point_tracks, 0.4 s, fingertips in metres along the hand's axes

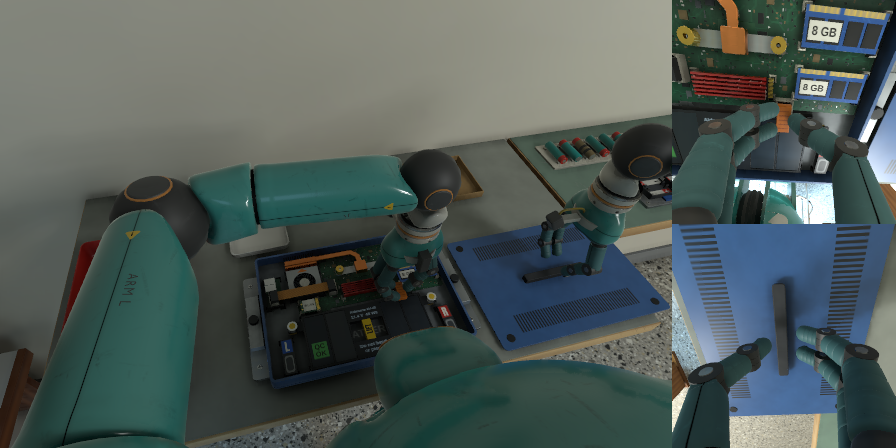R 390 61 676, -3 65 76, -25 -74 63, 24, tips 0 -21 146, 12 20 147, -12 20 147. L 107 102 636, -1 65 76, 96 -20 19, 9, tips 0 12 146, 12 -13 147, -12 -14 146. Base. Camera 592, 2 -65 -76
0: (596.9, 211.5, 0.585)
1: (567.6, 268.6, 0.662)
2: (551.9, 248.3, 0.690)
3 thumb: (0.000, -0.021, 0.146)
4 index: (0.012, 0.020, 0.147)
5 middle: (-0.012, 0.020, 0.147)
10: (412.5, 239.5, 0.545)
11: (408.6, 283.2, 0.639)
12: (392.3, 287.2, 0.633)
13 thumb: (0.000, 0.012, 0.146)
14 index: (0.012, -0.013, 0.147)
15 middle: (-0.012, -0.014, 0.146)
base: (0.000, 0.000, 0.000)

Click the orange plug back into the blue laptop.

0: (596.9, 211.5, 0.585)
1: (567.6, 268.6, 0.662)
2: (551.9, 248.4, 0.690)
10: (411.5, 242.7, 0.551)
11: (405.4, 286.1, 0.643)
12: (394.1, 289.0, 0.640)
13 thumb: (0.000, 0.004, 0.142)
14 index: (0.012, -0.006, 0.144)
15 middle: (-0.012, -0.008, 0.144)
